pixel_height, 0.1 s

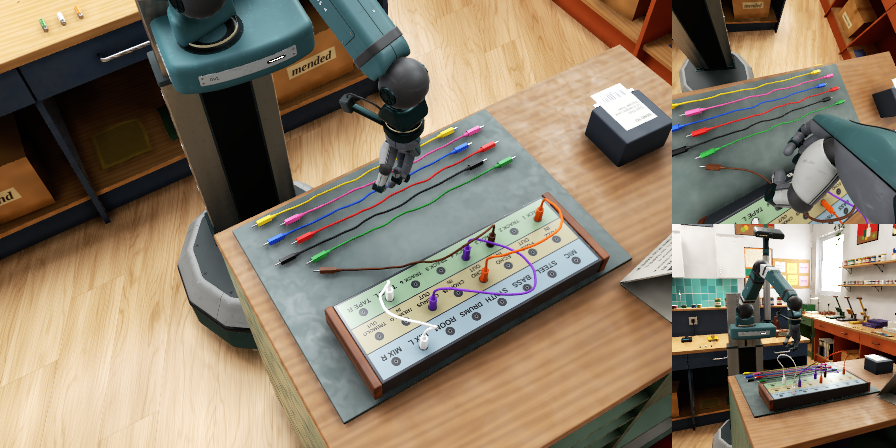R 16 967 754, -33 80 -50, 44 60 67, 14, tips 17 27 107, 17 67 107, 6 44 74. Base. Camera 1147, -6 81 58, 100 7 0

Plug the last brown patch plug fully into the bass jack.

R369205169530483523501i500500500m500500501 B500500500
